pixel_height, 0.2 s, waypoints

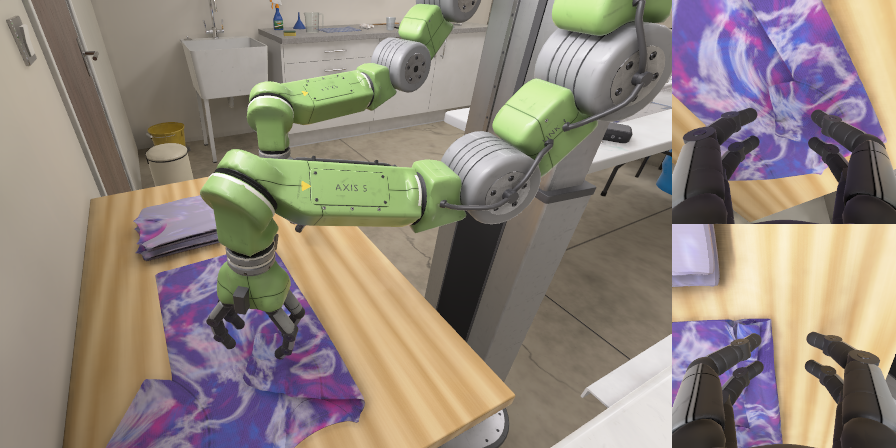R -114 454 652, 0 100 0, 90 0 44, 50, tips 18 -33 146, 18 33 147, -18 33 147, -18 -34 147. L -111 454 361, -5 100 1, 98 5 -18, 60, tips 18 38 147, 18 -38 146, -18 -38 147, -18 38 147. Base. Camera 518, 1 57 82, 100 -1 0

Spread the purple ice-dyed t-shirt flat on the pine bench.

R278227061499500502465t500520500i500481500m500481500r500519500 L248341063500500501467t500482500i500519500m500519500r500481500 B500500500
